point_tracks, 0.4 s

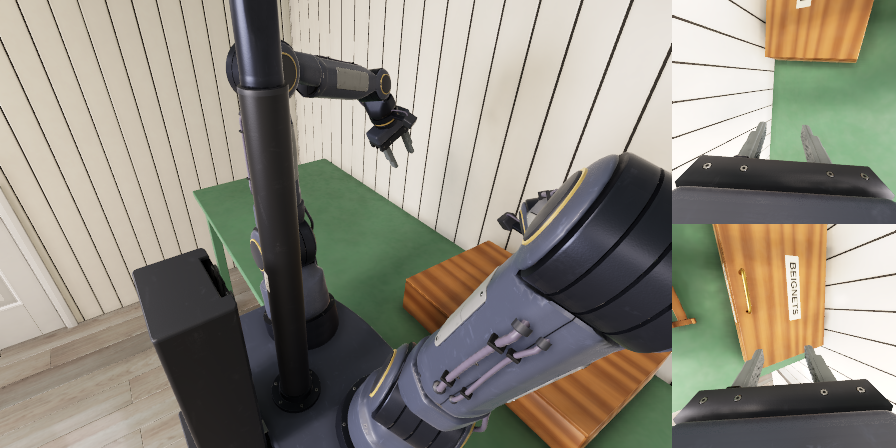R 394 123 658, 42 58 70, 73 -67 11, 58. L 175 -182 972, 43 58 70, -73 67 -11, 49. Base. Camera 794, -1 -84 -55
0: (552.3, 257.0, 0.574)
1: (538.2, 305.9, 0.654)
2: (567.0, 276.1, 0.662)
10: (385.8, 120.0, 0.889)
11: (391.4, 163.3, 0.968)
12: (409.8, 146.4, 0.976)
base: (0.000, 0.000, 0.000)

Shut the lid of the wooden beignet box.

0: (570.7, 250.0, 0.548)
1: (553.8, 302.7, 0.627)
2: (584.5, 270.3, 0.636)
10: (385.8, 120.0, 0.888)
11: (391.4, 163.3, 0.968)
12: (409.8, 146.4, 0.975)
